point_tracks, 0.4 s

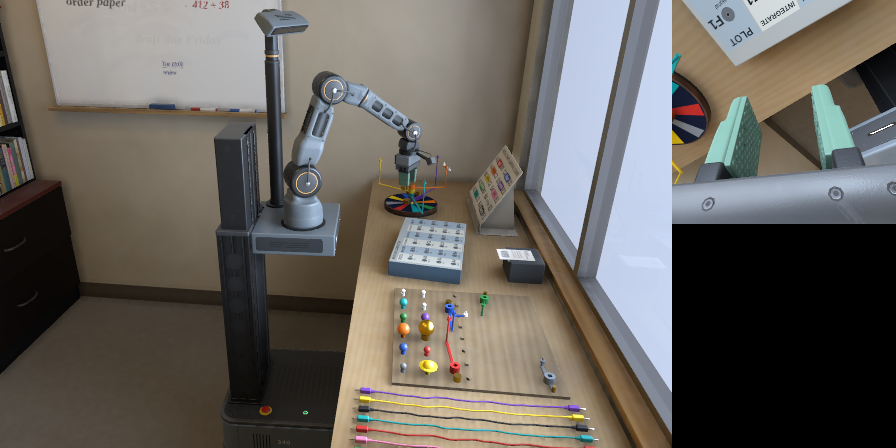R 262 -161 1979, 1 91 41, -56 34 -76, 41. Base. Camera 896, 1 -92 -40
0: (407.8, 147.6, 1.930)
1: (410.1, 177.0, 2.002)
2: (402.5, 181.6, 1.956)
base: (0.000, 0.000, 0.000)

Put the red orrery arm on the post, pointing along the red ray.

0: (409.5, 149.1, 1.878)
1: (411.6, 179.5, 1.948)
2: (403.1, 183.9, 1.904)
